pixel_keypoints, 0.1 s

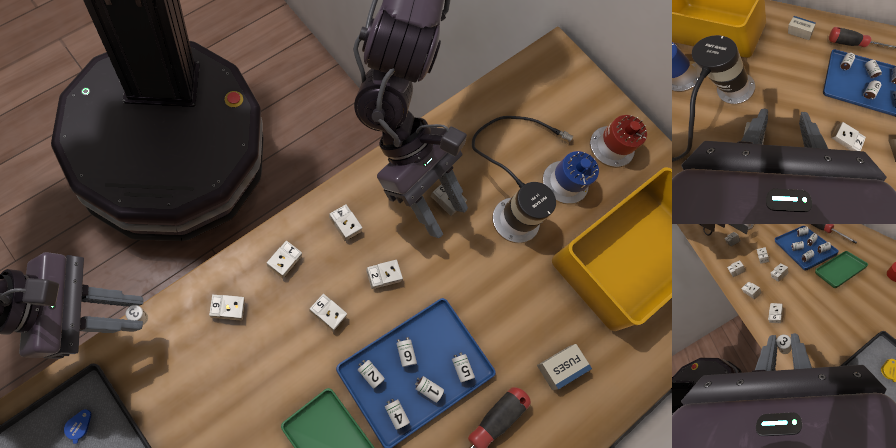R -255 111 773, 69 19 70, 7 94 -33, 20. L 160 -11 900, 47 72 51, -69 66 -29, 46. Camera 883, 8 -33 -94

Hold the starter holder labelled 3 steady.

R196617500296620496295643504 L575386502594504502623461502
